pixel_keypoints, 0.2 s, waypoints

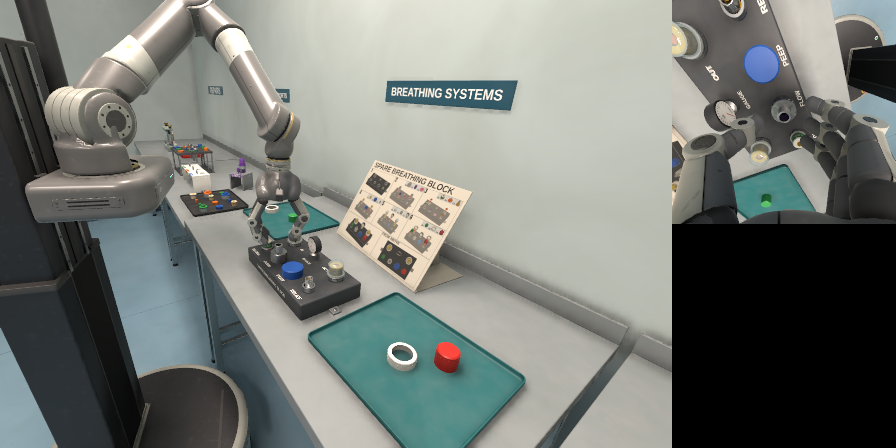R -154 27 838, -7 92 38, -99 -1 -15, 53, tips 0 -39 175, 30 36 178, 0 37 178, -30 36 178. Base. Camera 487, 4 -92 -39

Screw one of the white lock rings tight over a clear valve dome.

R442448501454511507430514493t500500500i500501500m500500500r500500500
